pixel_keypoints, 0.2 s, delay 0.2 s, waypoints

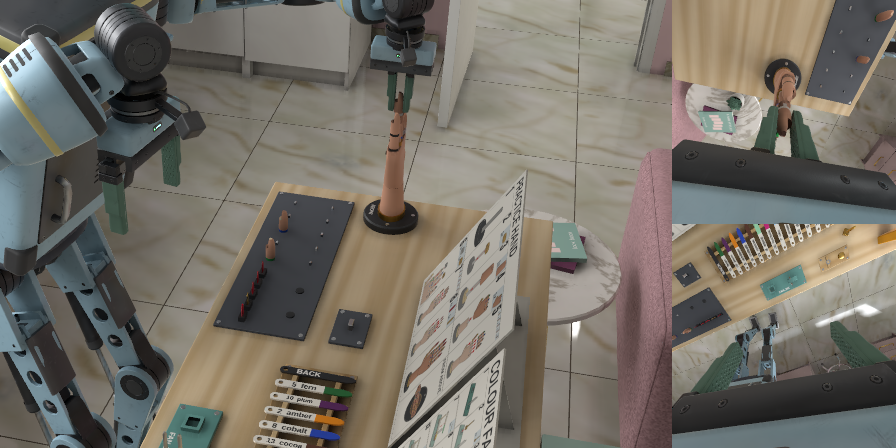R -234 -31 1229, -3 83 56, -39 51 -77, 110. L 116 -221 1838, -4 83 56, -98 -15 15, 16. Base. Camera 1100, 3 -83 -56

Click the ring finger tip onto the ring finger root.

R303332500338424500281501500 L566242504555330503566332505 B500500500
